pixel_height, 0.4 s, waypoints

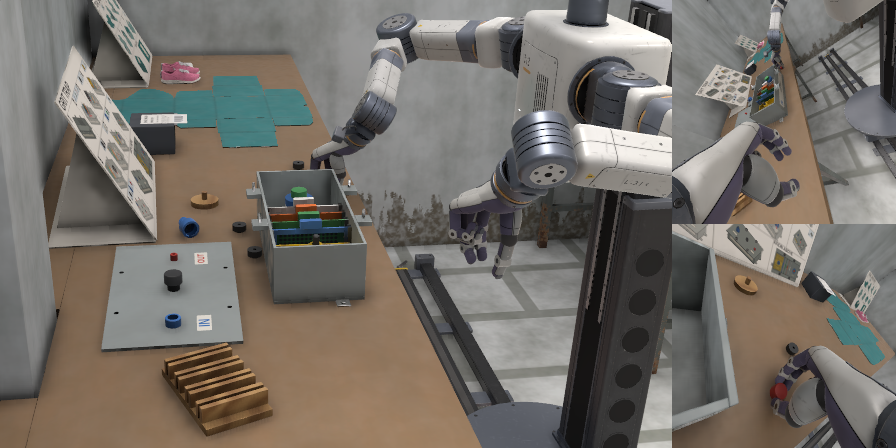R 0 727 1837, 0 100 0, -81 0 58, 16, tips 15 29 124, 23 62 125, 7 60 125, -10 42 56, -22 42 51. L 221 532 1100, -1 100 0, 43 0 -90, 35, tips 15 -22 125, 24 -71 125, 6 -72 126, -10 -40 66, -21 -39 59. Base. Camera 752, 1 40 92, 100 -3 0

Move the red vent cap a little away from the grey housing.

R327191020501500501485t501514496i499494498m500493497r500500500l501499500 L486259220500500500501t500500500i500499500m500500500r500500500l500500500 B500500500
